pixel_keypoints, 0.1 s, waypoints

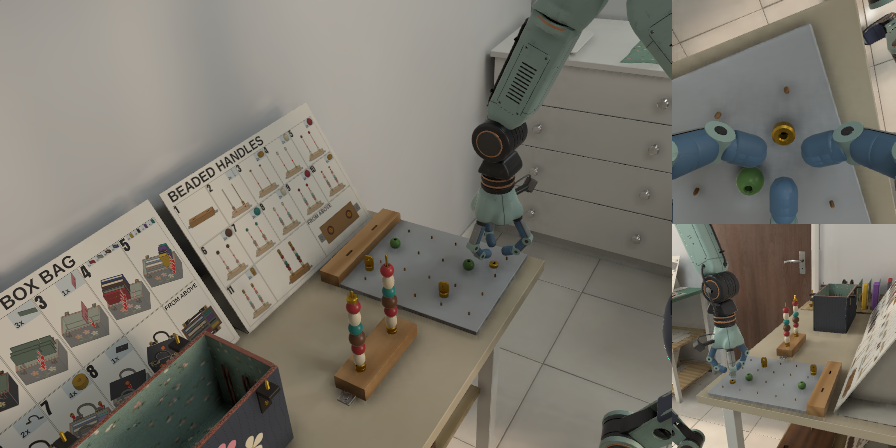R 308 55 1230, 11 82 56, 9 55 -83, 25, tips 0 -20 132, 18 10 132, -17 10 132. Base. Camera 1610, -10 -82 -56

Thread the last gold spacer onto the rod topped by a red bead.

R659473507653541505659559509t500501500i499499501m500500500 B500500500
